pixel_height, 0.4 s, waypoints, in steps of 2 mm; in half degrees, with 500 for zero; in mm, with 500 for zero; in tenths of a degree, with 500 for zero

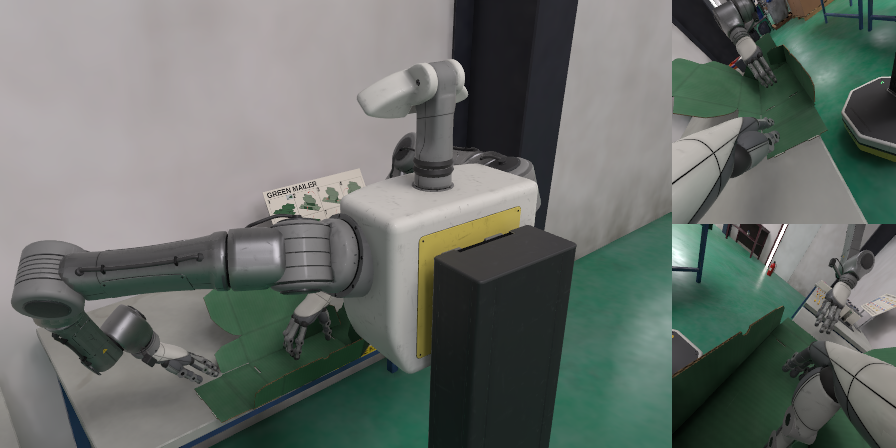R -91 889 1293, 0 100 -1, -77 -1 -63, 99, tips 9 -6 134, 25 109 136, 6 108 135, -12 109 131. L -397 868 1077, -10 99 -10, -67 -14 -73, 39, tips 30 -103 102, 28 -152 109, 5 -164 111, -19 -156 105. Base. Camera 1726, -1 39 92, 100 3 0

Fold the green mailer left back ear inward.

R313350408501504500499t500501500i500499500m500500500r500499500 L168380419501505498501t500498498i500497496m500499500r500500500 B500500500
